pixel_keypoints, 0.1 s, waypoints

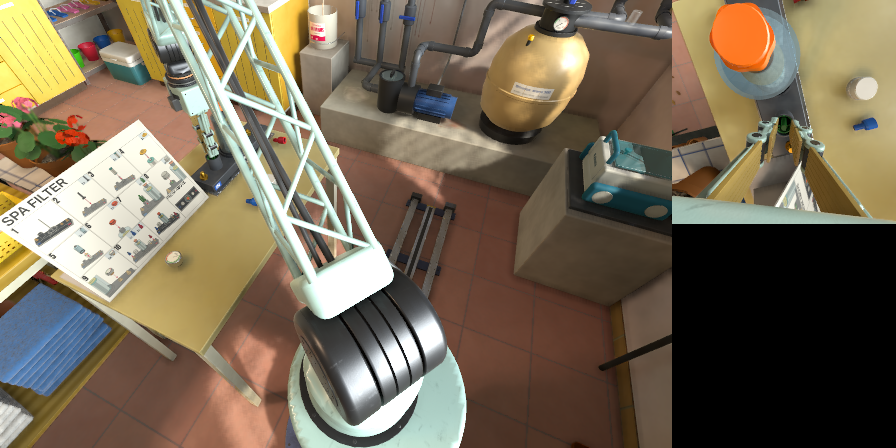R -435 -263 1105, 0 63 78, 69 56 -45, 24. Base. Camera 1623, 0 -62 -78

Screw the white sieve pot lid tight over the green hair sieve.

R362332476365374482383386475 B500499500
